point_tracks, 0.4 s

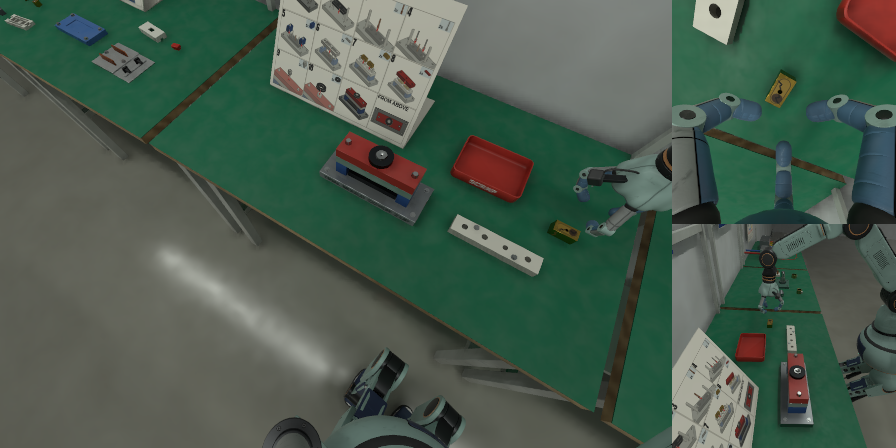R 498 -21 571, -1 41 91, 55 -76 35, 48, tips 0 -33 134, 28 16 133, -28 16 133. Base. Camera 1406, 0 -41 -91
0: (655.0, 178.1, 0.461)
1: (588.3, 225.6, 0.559)
2: (597.2, 199.2, 0.583)
3: (0.000, -0.033, 0.134)
4: (0.028, 0.016, 0.133)
5: (-0.028, 0.016, 0.133)
base: (0.000, 0.000, 0.000)

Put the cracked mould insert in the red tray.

0: (630.3, 192.4, 0.501)
1: (572.3, 234.5, 0.599)
2: (581.5, 209.1, 0.622)
3: (0.000, -0.033, 0.133)
5: (-0.029, 0.016, 0.133)
